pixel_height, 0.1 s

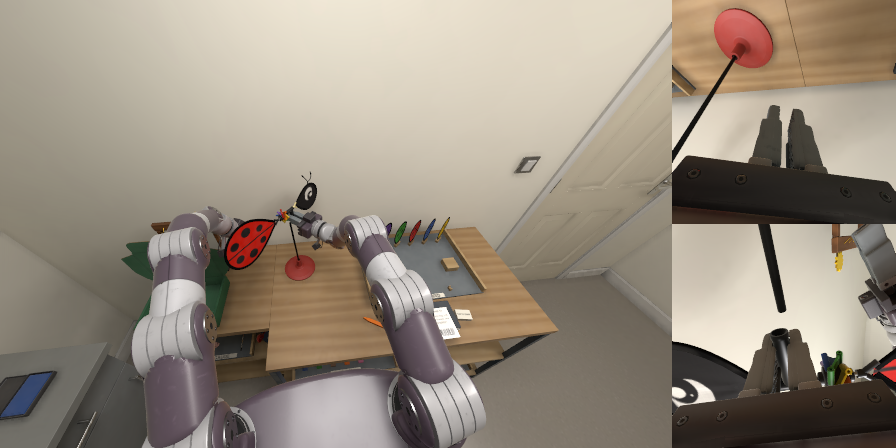R -178 584 654, -85 -1 53, -53 0 -85, 14. L -341 669 606, 24 88 41, -94 11 33, 12. Base. Camera 933, 0 69 72, 100 0 0

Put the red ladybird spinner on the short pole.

R288215347500500500486 L250238264 B500500500
